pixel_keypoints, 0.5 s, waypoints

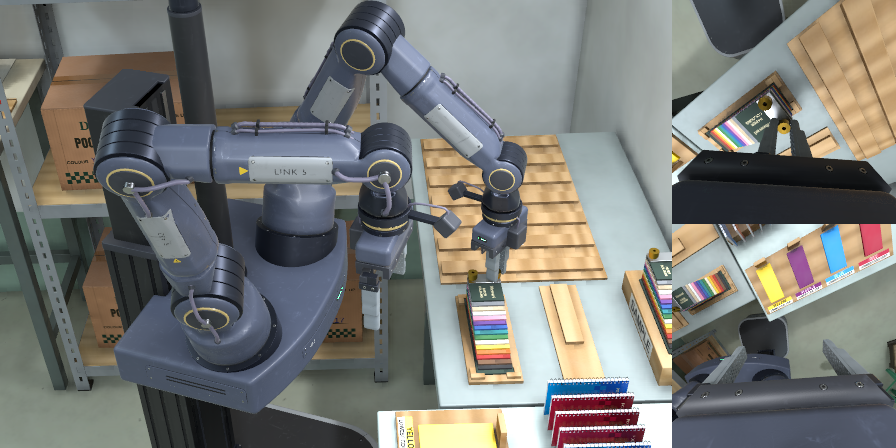R 69 94 1286, 4 79 61, -34 58 -74, 110. L 290 84 1674, 4 80 60, 64 -48 59, 17. Base. Camera 1170, -4 -79 -61

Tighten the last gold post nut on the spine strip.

R548498500561557500534646500 L662489500665569492650566508 B500500500
